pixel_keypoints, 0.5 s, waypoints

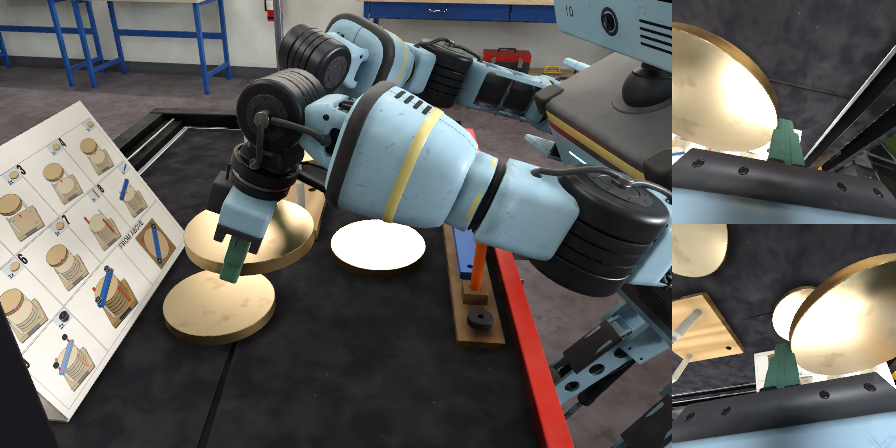R -100 -45 780, -35 78 51, -9 52 -85, 0. L -122 53 621, -34 79 51, -9 51 -85, 0. Base. Camera 528, -1 -87 -50

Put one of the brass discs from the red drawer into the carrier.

R458337487431445481429454480 L425415518394543525398528524 B500500500
